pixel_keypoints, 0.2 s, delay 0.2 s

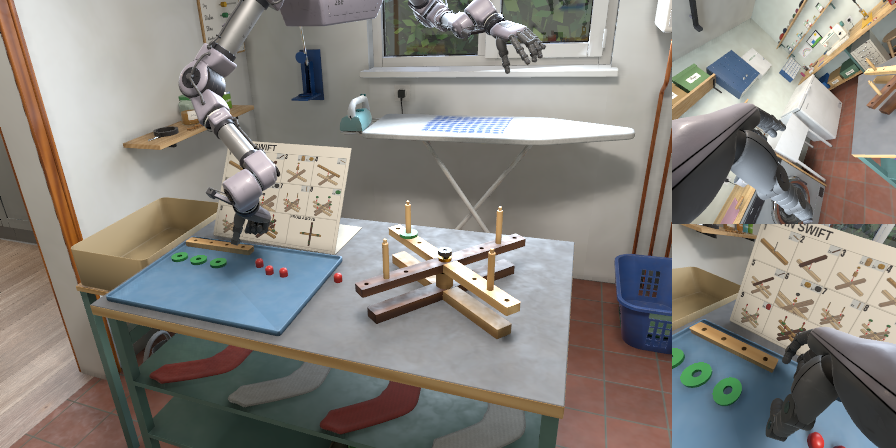R -247 40 1443, -25 85 47, 34 -37 86, 32, tips 15 14 110, 24 79 112, 5 43 74, -11 40 66, -27 38 59. L 527 -461 1562, 39 91 11, -24 -2 97, 96, tips 15 12 123, 26 -105 124, 5 -106 125, -16 -106 122, -40 -102 103. Base. Camera 691, -7 -91 -41

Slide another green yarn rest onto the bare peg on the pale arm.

R391481525380544520386534516t500500500i500500500m500500500r500500500l500500500 L665202500 B500500500
